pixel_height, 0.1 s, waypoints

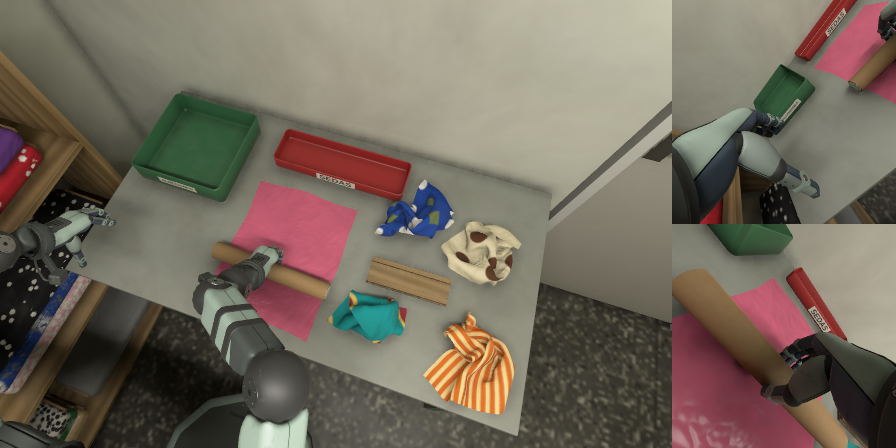R -177 917 298, 2 100 -1, 36 0 93, 39, tips 12 14 104, 17 66 105, 4 66 105, -10 66 102. L -499 754 303, 0 100 0, -34 0 -94, 81, tips 13 10 103, 18 -89 104, 3 -89 105, -11 -90 102. Base. Camera 957, -1 91 41, 100 1 0

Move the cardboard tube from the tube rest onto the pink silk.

R265268035500500500485t501515497i500492499m500496499r500498500 L096241203500500500500 B500500500
